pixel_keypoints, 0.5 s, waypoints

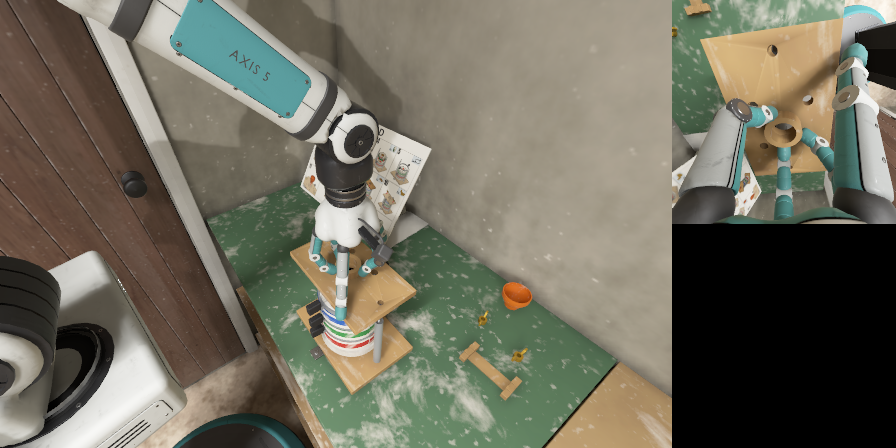R 22 72 565, 5 75 66, -89 -26 37, 40, tips 0 -26 146, 96 -31 143, 16 22 147, -18 24 147, -90 -29 145. Base. Camera 645, -6 -75 -66

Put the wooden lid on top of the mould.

R509486498524569505501557496t500522488i505498496m487484490r512482490l500500500 B500500500
